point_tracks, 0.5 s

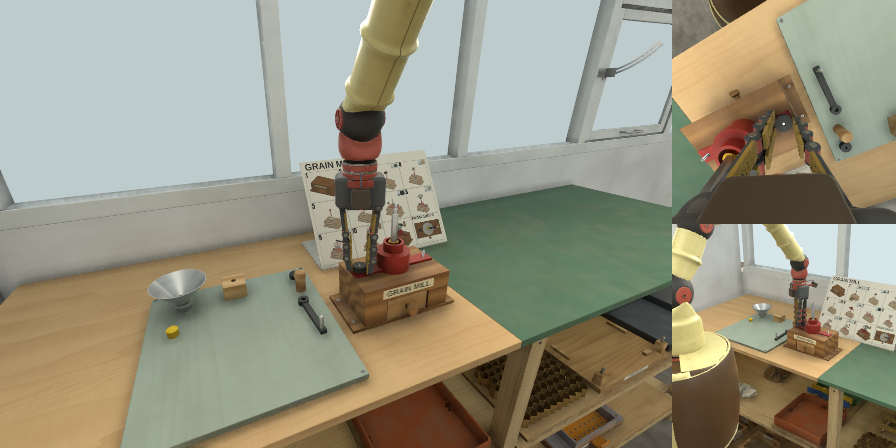R 48 75 646, 2 93 37, -100 1 2, 27. Base. Camera 428, -2 -92 -38
0: (358.7, 203.9, 0.601)
1: (369.9, 259.2, 0.645)
2: (346.9, 259.5, 0.646)
base: (0.000, 0.000, 0.000)

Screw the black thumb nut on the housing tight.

0: (359.1, 203.9, 0.601)
1: (363.8, 260.1, 0.642)
2: (354.3, 258.6, 0.649)
